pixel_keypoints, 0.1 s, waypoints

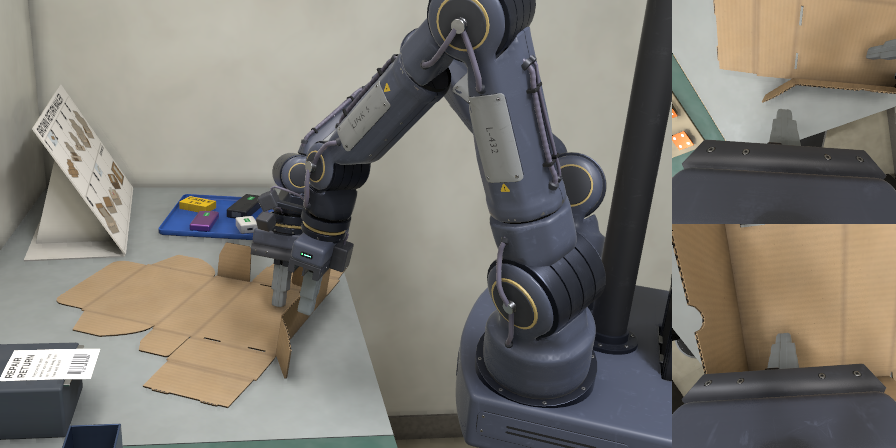R -100 132 1363, -13 98 12, -94 -16 30, 0. L -43 119 1143, -20 89 41, 33 -33 88, 0. Base. Camera 632, 4 -93 -36

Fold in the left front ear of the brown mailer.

R451520503449621503439618503 L486511500473614500468623500
